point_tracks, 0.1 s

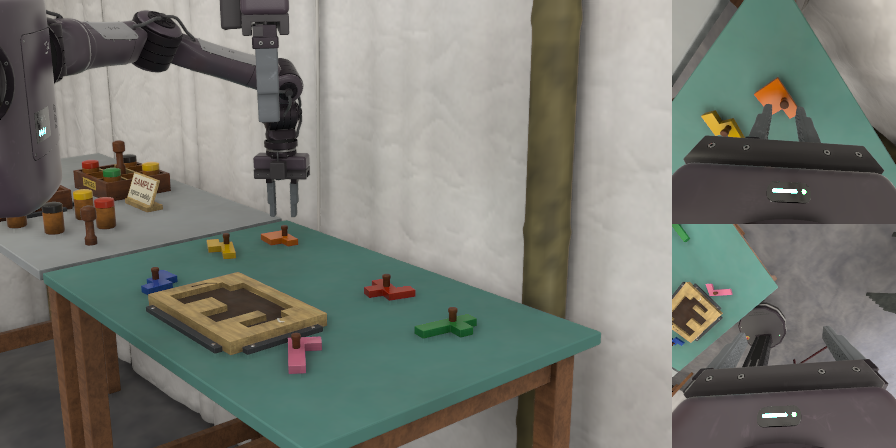R -73 -130 979, 2 96 27, 9 27 -96, 110. L -111 -29 1951, 2 96 27, 99 2 -16, 34. Base. Camera 573, -2 -96 -27
0: (262.3, -16.0, 0.946)
1: (265.7, 92.2, 1.041)
2: (268.0, 109.8, 0.917)
10: (280.4, 154.0, 1.918)
11: (295.0, 209.8, 1.947)
12: (270.2, 209.3, 1.955)
base: (0.000, 0.000, 0.000)

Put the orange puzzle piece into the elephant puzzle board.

0: (262.5, -15.9, 0.946)
1: (266.0, 92.2, 1.041)
2: (268.3, 109.9, 0.917)
10: (280.5, 157.1, 1.919)
11: (295.1, 212.9, 1.947)
12: (270.2, 212.4, 1.955)
